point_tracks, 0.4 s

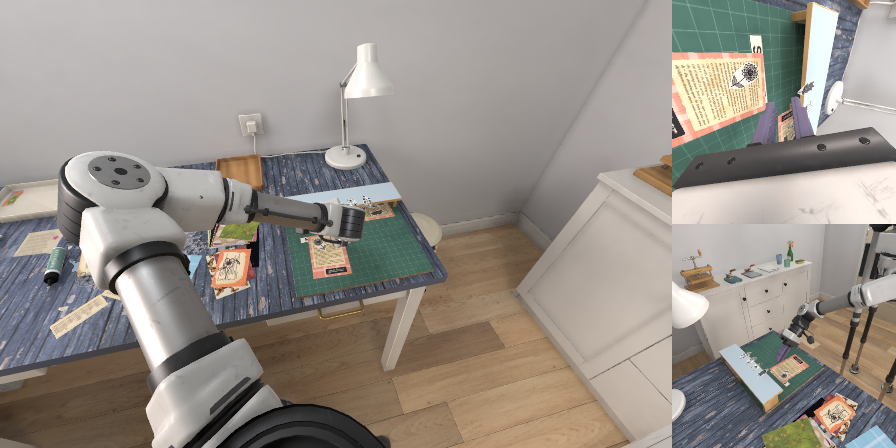R -18 -3 781, -18 -1 98, -36 -93 -7, 22. Camera 1380, 0 -72 -70
0: (336.5, 221.9, 0.663)
1: (331.3, 228.8, 0.782)
2: (325.7, 214.6, 0.779)

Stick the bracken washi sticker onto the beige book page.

0: (335.7, 221.4, 0.672)
1: (328.4, 222.5, 0.793)
2: (326.3, 207.6, 0.785)
